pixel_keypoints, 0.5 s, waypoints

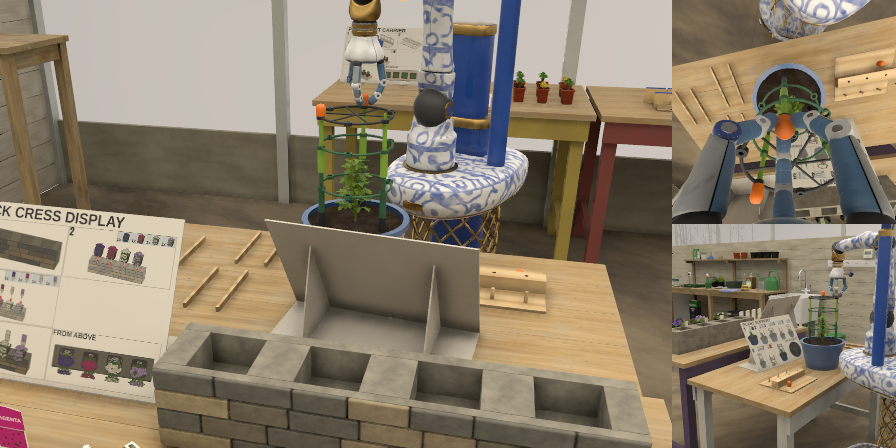R 66 -299 1606, 0 92 39, 58 32 -75, 16, tips 0 -16 146, 15 9 147, -13 7 146. Base. Camera 769, 0 -92 -39

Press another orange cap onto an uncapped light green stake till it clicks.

R529211490522287494535292486t500489500i509505500m490506500 B500500500
